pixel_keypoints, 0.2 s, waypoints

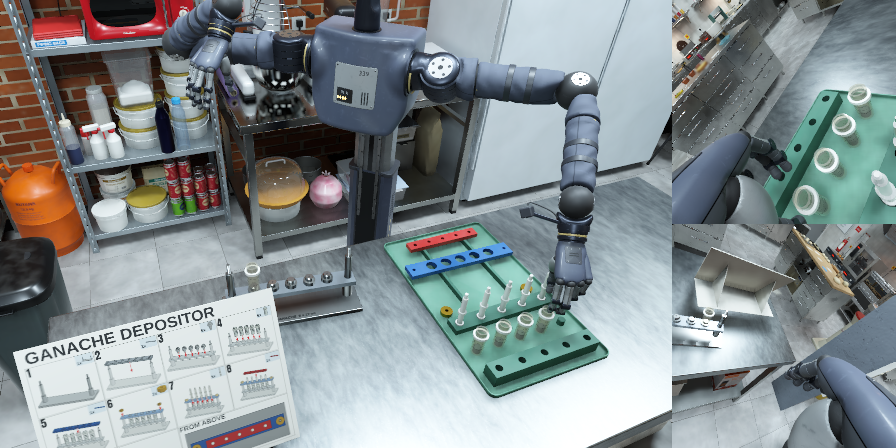R -299 -323 1262, -2 80 60, -40 55 -74, 96, tips 15 -12 123, 21 106 124, 4 106 125, -13 107 122, -28 104 102. L 489 168 1128, -2 80 61, 15 -60 79, 47, tips 15 -15 125, 24 -78 125, 6 -78 126, -10 -40 66, -22 -39 60. Base. Camera 914, 2 -80 -60

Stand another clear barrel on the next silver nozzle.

R376237500t500500500r500500500 L730552501711597499716625504t500500500i500501500r500500500l500500500 B500500500
